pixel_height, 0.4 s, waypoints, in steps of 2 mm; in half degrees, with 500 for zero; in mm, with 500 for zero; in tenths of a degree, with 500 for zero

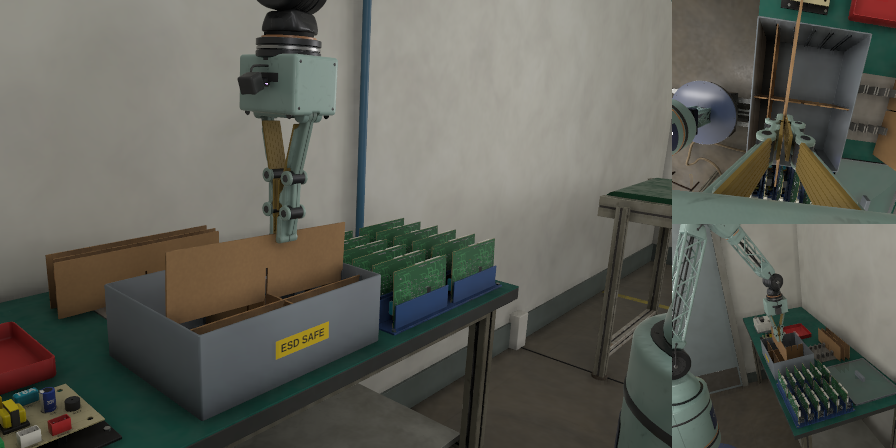R -72 214 842, -2 100 -2, -72 0 70, 2. Base. Camera 1160, 1 24 97, 100 -2 0

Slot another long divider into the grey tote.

R281267441503500497498 B500500500
